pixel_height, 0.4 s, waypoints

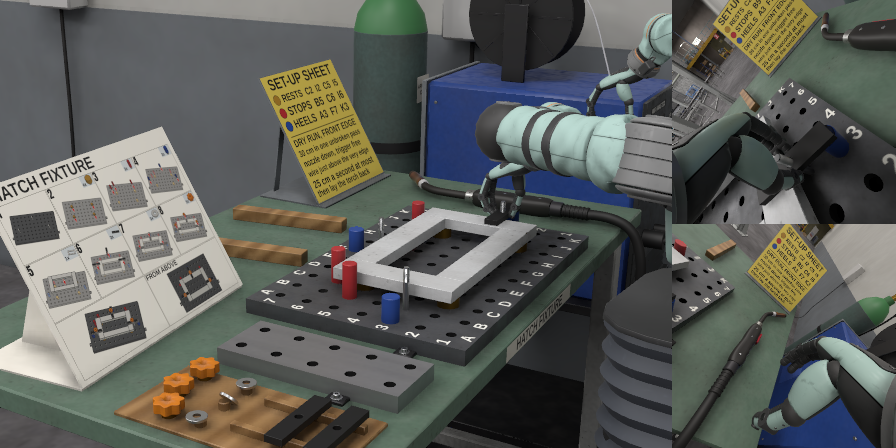R 544 437 1969, 0 100 0, -74 0 67, 64, tips 13 1 104, 18 78 105, 3 77 105. L 312 572 1798, 0 100 0, 86 0 -51, 20, tips 11 -22 104, 16 -55 106, 3 -56 105. Base. Camera 623, 0 32 95, 100 0 0

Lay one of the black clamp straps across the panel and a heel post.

R609119186t500499500i500500500 L502209052500500500496t500500500i500500500m500500500 B500500500
